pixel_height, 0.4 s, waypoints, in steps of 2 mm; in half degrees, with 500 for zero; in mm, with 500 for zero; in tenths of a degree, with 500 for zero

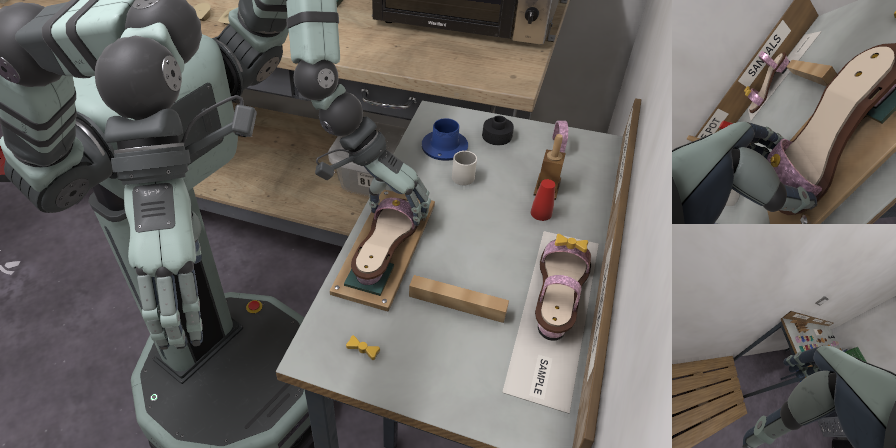R -163 463 378, 0 100 0, 11 0 -99, 81, tips 13 -10 103, 18 89 104, 3 90 105, -11 90 102. L 58 768 788, 0 100 -2, -92 1 38, 64, tips 12 -2 105, 17 -78 105, 4 -79 105, -10 -74 102. Base. Camera 1721, -4 71 71, 100 6 0

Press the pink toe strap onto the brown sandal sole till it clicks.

R193293629500500500500 L394216471501500501485t502472497i500516500m500508500r500500500 B500500500
